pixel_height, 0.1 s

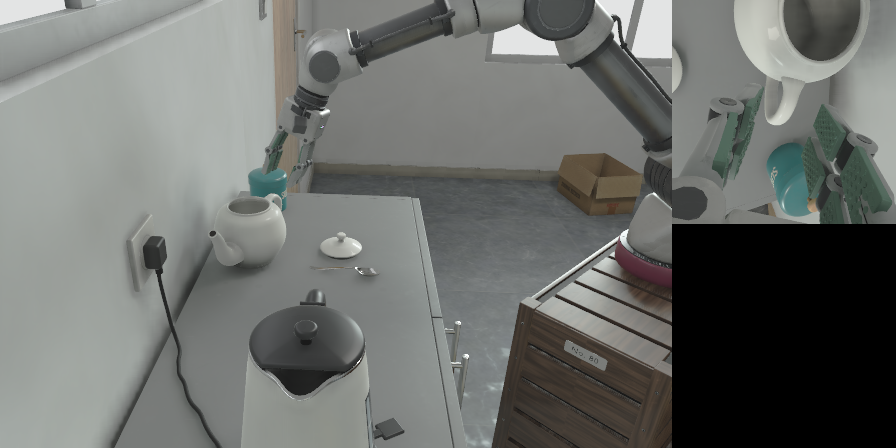R -98 426 1070, -35 94 2, -87 -33 37, 45. Camera 585, 1 45 89, 100 -2 0

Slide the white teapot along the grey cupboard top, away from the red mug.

R281170155502501502500
